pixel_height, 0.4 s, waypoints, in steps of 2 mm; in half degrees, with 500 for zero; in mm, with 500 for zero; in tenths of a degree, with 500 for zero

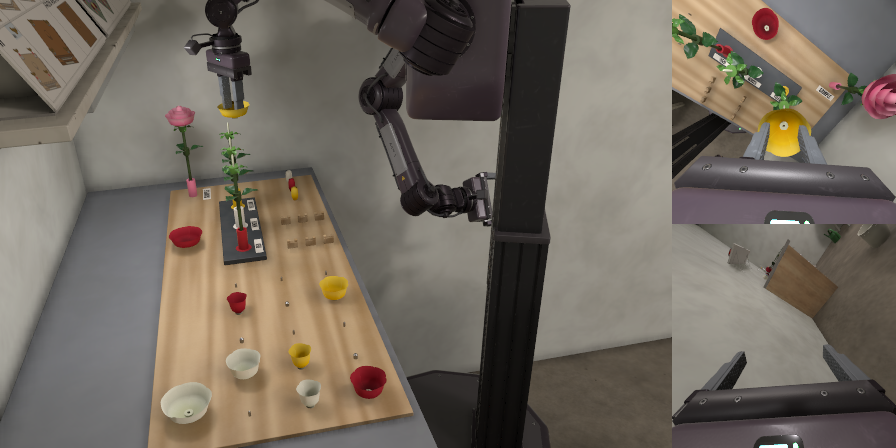R 431 719 1492, 91 18 36, 9 79 -61, 110. L -250 401 1374, 0 100 0, -66 0 75, 40. Base. Camera 1552, -2 46 89, 100 4 0

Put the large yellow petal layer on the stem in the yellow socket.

R506198416500500500500 L228105575500500500501 B500500500
